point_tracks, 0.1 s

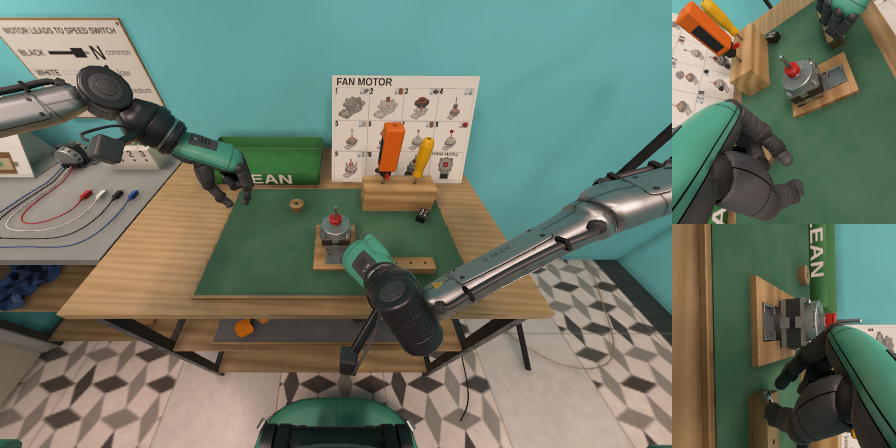R 73 88 463, 40 19 90, -70 -56 43, 6, tips 15 32 124, 16 62 126, 6 44 75, -10 40 66, -21 39 60. L -199 -48 448, 0 67 74, -97 19 -17, 7, tips 15 -31 125, 16 -62 126, 7 -44 74, -10 -40 66, -22 -39 60. Base. Head 0 39. Camera 452, 0 -67 -74
0: (350.8, 264.2, 0.355)
1: (375.3, 269.6, 0.457)
2: (365.6, 261.5, 0.468)
3: (0.015, 0.032, 0.124)
4: (0.016, 0.062, 0.126)
5: (0.006, 0.044, 0.075)
6: (-0.010, 0.040, 0.066)
7: (-0.021, 0.039, 0.060)
10: (210.9, 142.9, 0.359)
11: (228.7, 200.3, 0.446)
12: (242.5, 198.0, 0.450)
13: (0.015, -0.031, 0.125)
14: (0.016, -0.062, 0.126)
15: (0.007, -0.044, 0.074)
16: (-0.010, -0.040, 0.066)
17: (-0.022, -0.039, 0.060)
base: (0.000, 0.000, 0.000)
head: (0.002, 0.681)

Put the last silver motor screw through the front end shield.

0: (349.9, 266.5, 0.360)
1: (374.4, 271.3, 0.462)
2: (364.8, 263.2, 0.474)
4: (0.016, 0.062, 0.125)
5: (0.006, 0.043, 0.075)
6: (-0.010, 0.040, 0.067)
7: (-0.021, 0.039, 0.059)
10: (210.7, 142.6, 0.359)
11: (228.4, 200.1, 0.445)
12: (242.4, 197.8, 0.450)
13: (0.015, -0.031, 0.124)
17: (-0.021, -0.039, 0.060)
